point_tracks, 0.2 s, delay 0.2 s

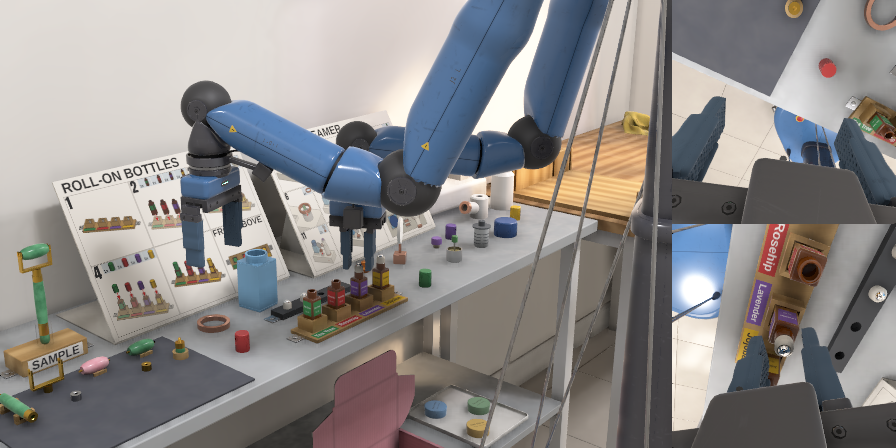R 41 69 1675, 2 95 31, -97 -6 24, 30. L -189 38 1427, 1 95 31, 45 -28 85, 94. Base. Camera 681, -1 -95 -31
0: (356.8, 198.0, 1.638)
1: (370.8, 262.0, 1.669)
2: (344.0, 260.0, 1.681)
10: (209.4, 172.5, 1.390)
11: (233.5, 236.3, 1.475)
12: (192.7, 258.6, 1.378)
base: (0.000, 0.000, 0.000)

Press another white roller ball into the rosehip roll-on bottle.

0: (352.0, 177.1, 1.628)
1: (366.4, 241.3, 1.662)
2: (338.9, 240.5, 1.668)
10: (209.4, 172.6, 1.390)
11: (233.5, 236.4, 1.475)
12: (192.6, 258.7, 1.379)
